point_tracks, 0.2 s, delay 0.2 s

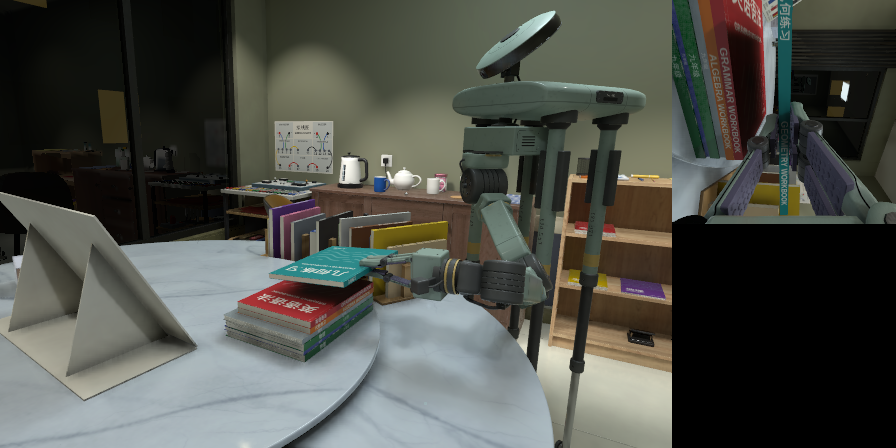R 72 85 845, -85 -5 52, -5 -98 -18, 10. Base. Camera 379, 1 -98 -21
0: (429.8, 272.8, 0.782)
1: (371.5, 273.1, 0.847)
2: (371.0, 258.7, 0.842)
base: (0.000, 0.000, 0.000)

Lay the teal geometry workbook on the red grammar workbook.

0: (419.4, 294.3, 0.758)
1: (360.1, 287.5, 0.822)
2: (360.2, 277.6, 0.818)
